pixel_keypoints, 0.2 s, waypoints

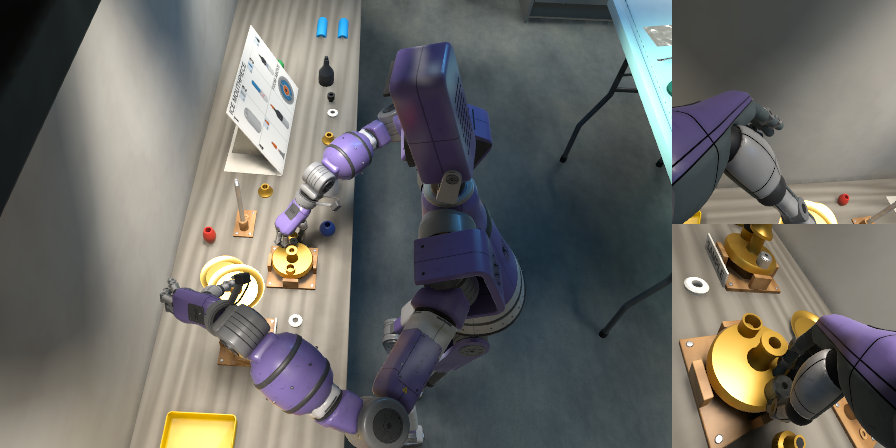R -123 52 1758, -1 59 81, -80 48 -36, 23, tips 15 26 124, 24 63 125, 6 65 125, -10 40 66. L -265 119 1206, -3 -24 97, 100 -1 3, 96, tips 15 12 123, 21 -106 124, 4 -106 125, -13 -107 122. Base. Camera 1522, 2 -59 -81

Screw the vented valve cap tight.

R455488500462521499451530501t500500500i500500500m500496500r500500499 L353622500 B500500500
